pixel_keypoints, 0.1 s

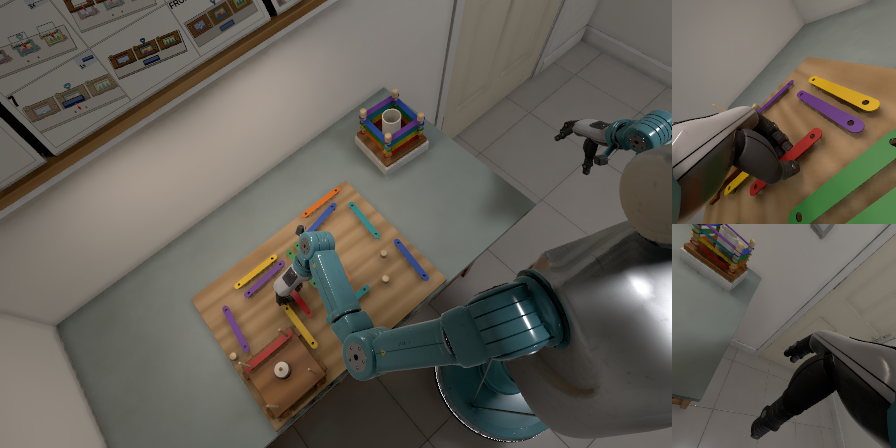R 617 -185 1017, 12 44 89, -31 -84 45, 96, tips 15 -12 123, 21 106 124, 4 106 125. L -121 190 1091, 9 46 88, 79 -57 22, 16, tips 15 -32 124, 21 -62 125, 4 -62 125. Base. Camera 1070, -12 -43 -89

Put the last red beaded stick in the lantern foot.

R756347500747419500722368500 L445575479457594480451600483t500496499i500502500m500501500
